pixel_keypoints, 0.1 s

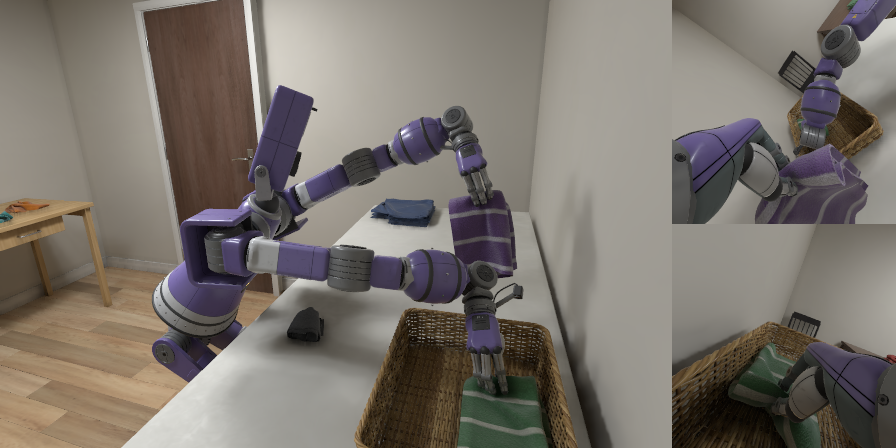R 321 316 800, 18 98 -7, -40 1 -92, 6, tips 17 33 125, 23 54 127, 1 53 127, -12 46 120. L 353 -60 1010, 36 92 13, 24 -22 95, 8, tips 15 -28 126, 22 -51 126, 5 -51 127, -12 -49 120. Base. Camera 1393, -5 -95 -30

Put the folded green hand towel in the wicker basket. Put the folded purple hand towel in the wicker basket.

R648651515660738509660744516t504545477i496471485m505484492r500498499 L625394500640461496641463504t506450476i497527486m500516491r501503499 B500500500
